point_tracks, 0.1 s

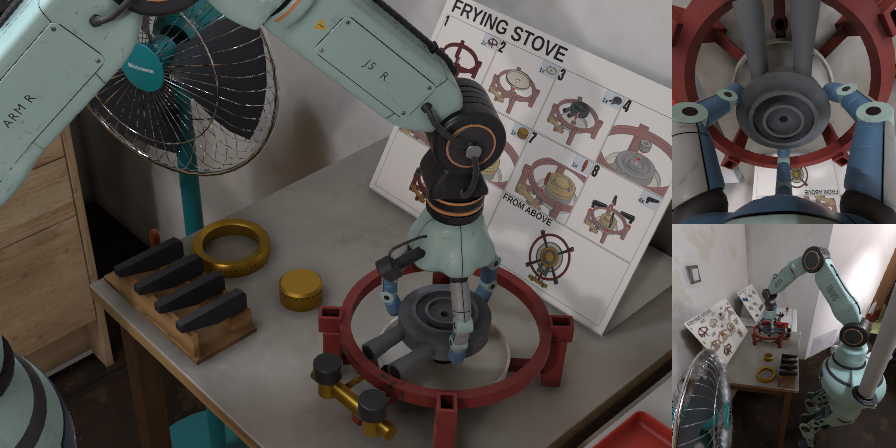R 122 103 1201, -1 79 61, -16 -60 78, 97, tips 0 -57 147, 49 27 147, -49 28 147. Base. Camera 909, -1 -79 -61
0: (451.2, 230.5, 1.128)
1: (456.3, 351.1, 1.155)
2: (431.6, 281.5, 1.246)
3: (0.000, -0.057, 0.147)
4: (0.049, 0.027, 0.147)
5: (-0.049, 0.028, 0.147)
base: (0.000, 0.000, 0.000)

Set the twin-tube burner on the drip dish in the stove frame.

0: (450.9, 228.8, 1.126)
1: (454.3, 345.0, 1.159)
2: (432.7, 284.3, 1.239)
3: (0.000, -0.035, 0.144)
4: (0.022, 0.009, 0.142)
5: (-0.021, 0.010, 0.142)
